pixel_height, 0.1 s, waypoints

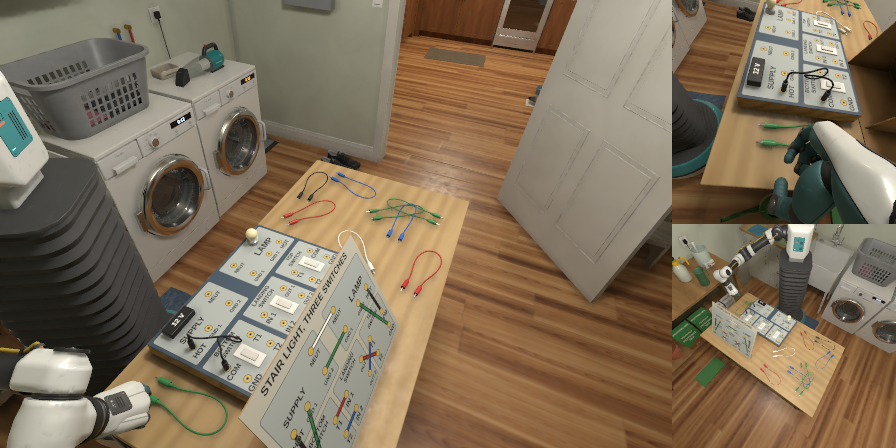R -386 736 268, -41 91 2, 65 28 70, 10, tips 18 29 107, 18 65 108, 6 44 74, -10 40 66, -22 39 59. Base. Camera 830, 2 67 74, 100 -3 0

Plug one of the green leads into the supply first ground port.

R136397058531499492501i500500500m500500499r500500500l500501500 B500500500
